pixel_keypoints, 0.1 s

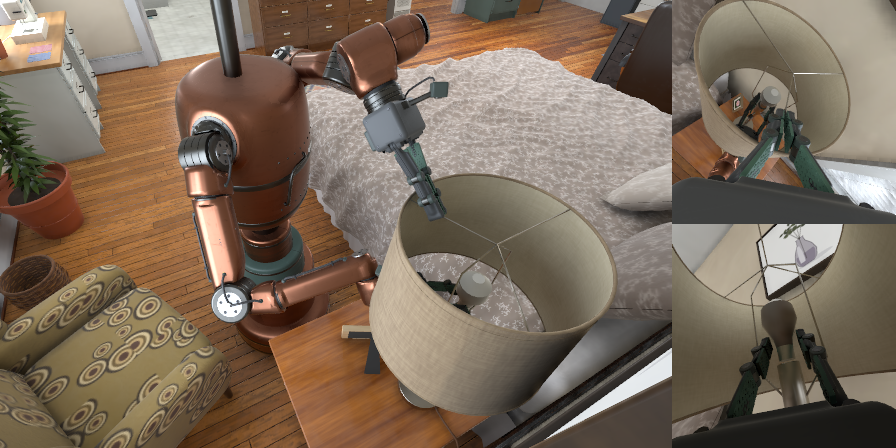R 251 150 678, 58 -6 -81, -66 55 -52, 44. L 165 -28 581, 45 88 13, -52 37 -77, 3. Camera 1079, 1 -68 -73

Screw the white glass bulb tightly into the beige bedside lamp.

R584597511635605489618623509 L566377500595477504598471497
